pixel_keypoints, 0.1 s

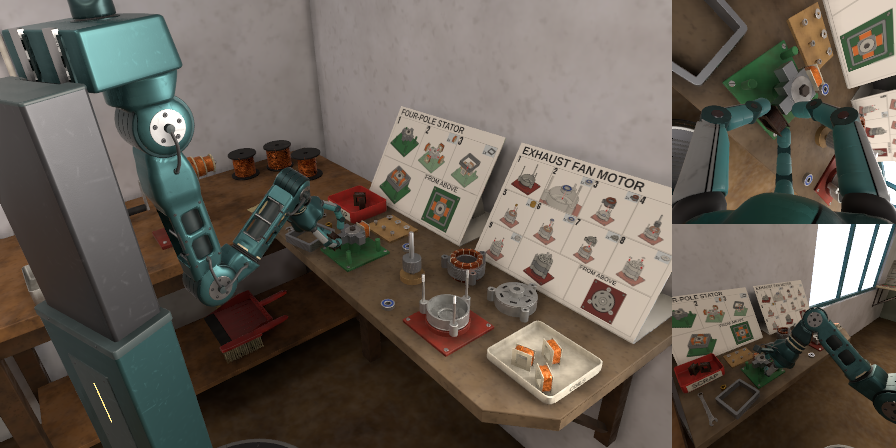R -3 22 1296, 63 43 64, 74 -9 -67, 34, tips 0 -27 152, 17 10 150, -24 14 152. Base. Camera 732, -9 -87 -49

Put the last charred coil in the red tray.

R464468490490501487501499495t500508497i499499499m509494497
